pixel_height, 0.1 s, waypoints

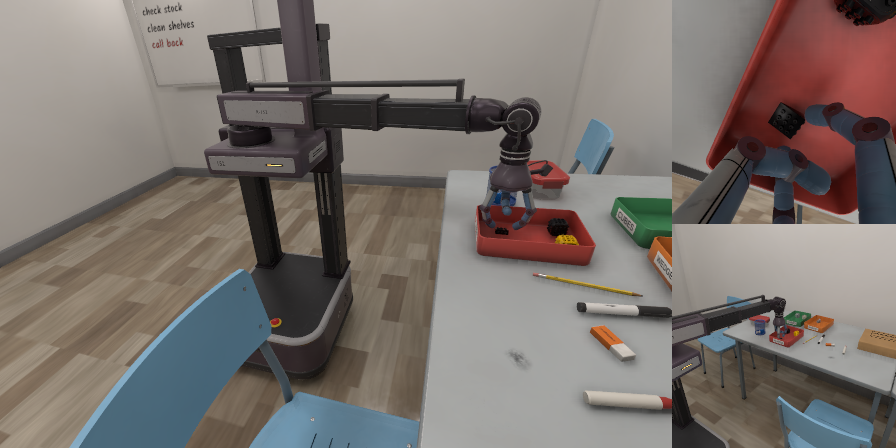R 378 420 742, 0 100 0, -30 0 -95, 43, tips 0 28 103, 26 15 147, -26 15 147. Camera 455, -4 47 88, 100 8 0

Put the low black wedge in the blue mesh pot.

R502225019500500499501t500500500i500500500m500500501
